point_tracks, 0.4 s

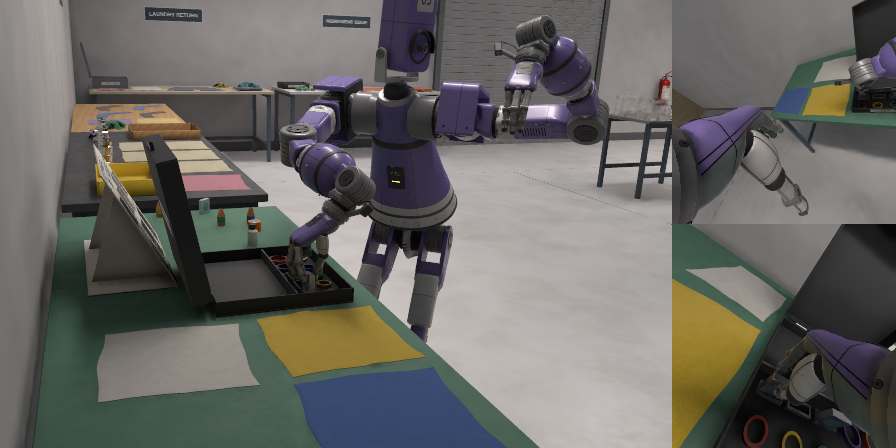R -61 113 1443, -4 97 22, -95 3 -31, 7, tips 14 34 125, 25 55 126, 5 57 125, -10 43 56. L 390 -220 1465, -3 96 27, 41 -24 88, 96, tips 15 12 123, 21 -106 124, 4 -106 125, -13 -107 122. Base. Camera 556, 3 -96 -27
0: (308.9, 221.2, 1.416)
1: (313.0, 274.7, 1.447)
2: (301.0, 275.3, 1.438)
3: (0.014, 0.034, 0.125)
4: (0.025, 0.055, 0.126)
5: (0.005, 0.057, 0.125)
6: (-0.010, 0.043, 0.056)
10: (517.1, 67.8, 1.433)
11: (515.8, 120.9, 1.516)
12: (506.8, 126.4, 1.414)
13: (0.015, 0.012, 0.123)
14: (0.021, -0.106, 0.124)
15: (0.004, -0.106, 0.125)
16: (-0.013, -0.107, 0.122)
base: (0.000, 0.000, 0.000)

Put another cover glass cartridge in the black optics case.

0: (308.8, 222.0, 1.416)
1: (311.3, 275.6, 1.445)
2: (302.4, 276.1, 1.439)
3: (0.018, 0.049, 0.121)
4: (0.022, 0.046, 0.123)
5: (0.005, 0.050, 0.122)
10: (517.1, 67.9, 1.433)
11: (515.8, 121.0, 1.516)
12: (506.8, 126.4, 1.414)
